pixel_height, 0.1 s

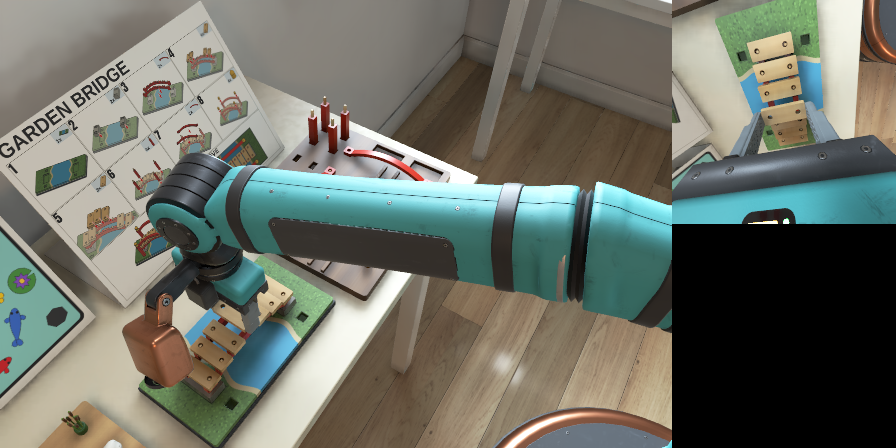R -145 683 389, 1 100 0, 83 -1 -56, 58. Camera 786, -1 79 62, 100 1 0

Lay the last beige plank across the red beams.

R233312098500500500489
